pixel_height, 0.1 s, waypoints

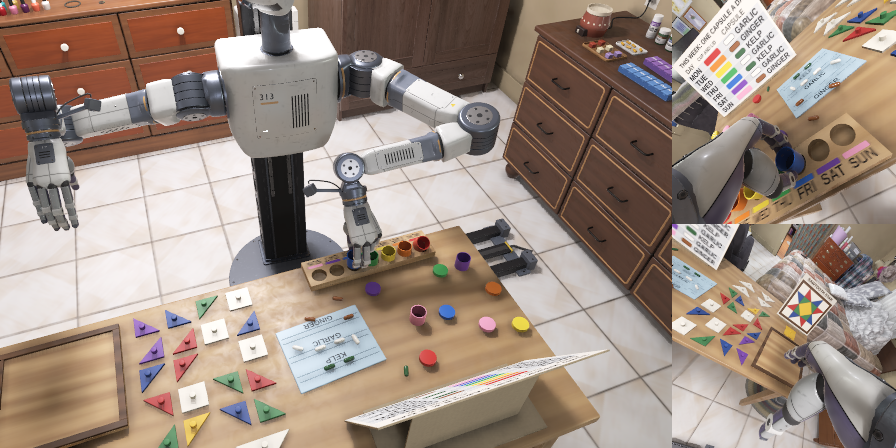R -531 747 798, 0 100 0, 27 0 -96, 96, tips 15 -12 123, 21 106 124, 4 106 125, -13 107 122, -28 104 102. L 60 971 857, 0 100 0, -34 0 94, 28, tips 15 -25 124, 24 -69 126, 6 -67 125, -10 -43 56, -22 -42 51. Base. Camera 1025, 1 71 71, 100 -1 0

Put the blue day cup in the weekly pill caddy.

R072203278 L354258043500499499485t502479494i498513497m500509497r500501500l500500500 B500500500
